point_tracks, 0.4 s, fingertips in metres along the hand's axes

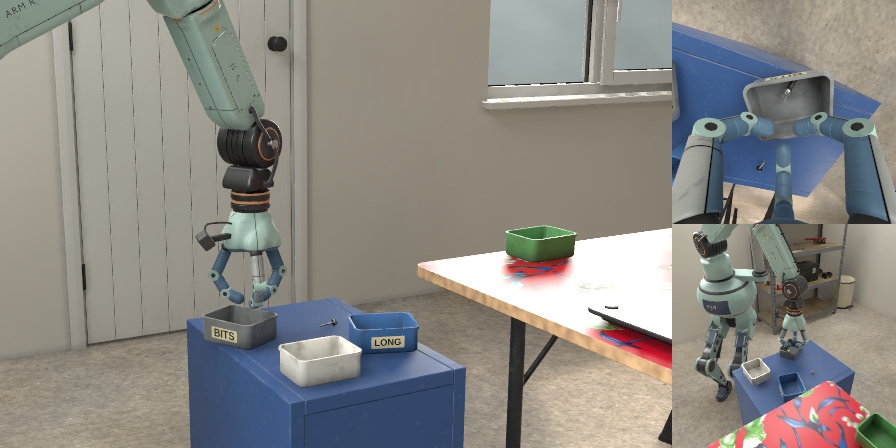R -131 124 1478, -1 98 20, -29 -20 94, 23, tips 0 -20 133, 17 10 133, -17 9 132. Camera 487, 0 -98 -21
0: (249.8, 227.0, 1.453)
1: (253.5, 306.6, 1.458)
2: (247.8, 299.0, 1.498)
3 thumb: (0.000, -0.020, 0.133)
4 index: (0.017, 0.010, 0.133)
5 middle: (-0.017, 0.009, 0.132)

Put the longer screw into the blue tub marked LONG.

0: (292.1, 224.5, 1.482)
1: (291.9, 302.8, 1.485)
2: (292.4, 295.0, 1.528)
4 index: (0.017, 0.010, 0.132)
5 middle: (-0.017, 0.010, 0.132)
